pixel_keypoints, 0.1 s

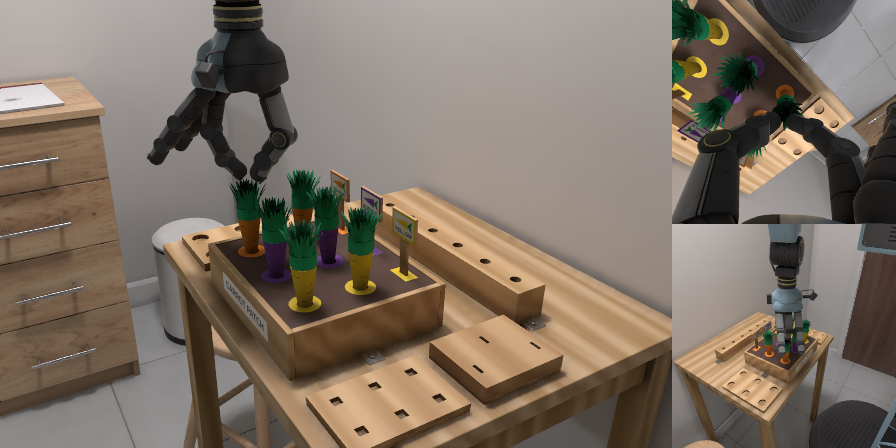R -118 -79 840, 0 91 42, -94 -14 31, 6, tips 0 -16 175, 30 121 160, 0 13 176, -30 122 159. Camera 472, 0 -91 -42

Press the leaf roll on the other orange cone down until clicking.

R417271454433413456412408458t500497501i500504497m500505502r500503498
